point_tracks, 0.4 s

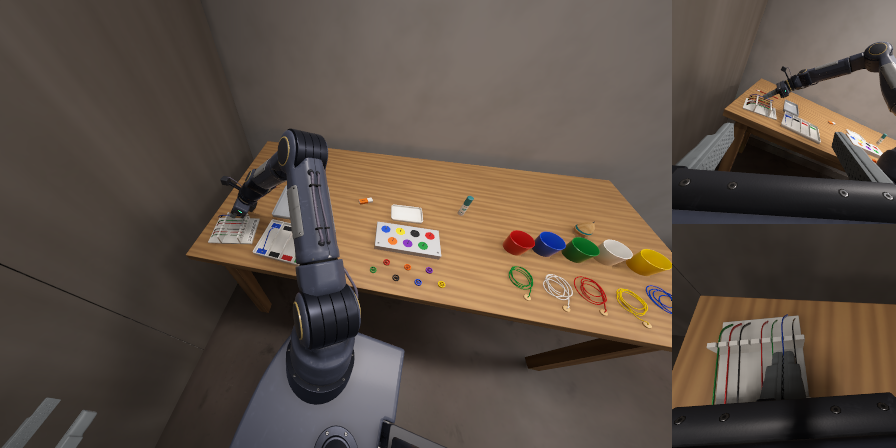R -402 -39 880, -66 45 60, 4 -78 63, 0. L -458 319 378, 17 -72 67, 93 -10 -35, 110. Camera 724, 0 -63 -78
0: (245.3, 197.2, 0.808)
1: (231.8, 215.1, 0.874)
2: (233.5, 211.2, 0.887)
10: (-26.1, 528.6, 0.297)
11: (84.5, 420.2, 0.356)
12: (45.0, 405.2, 0.401)

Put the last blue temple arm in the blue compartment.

0: (245.6, 201.5, 0.743)
1: (234.0, 212.3, 0.830)
2: (237.6, 208.6, 0.841)
10: (-26.2, 529.0, 0.297)
11: (84.4, 420.5, 0.355)
12: (44.8, 405.4, 0.400)
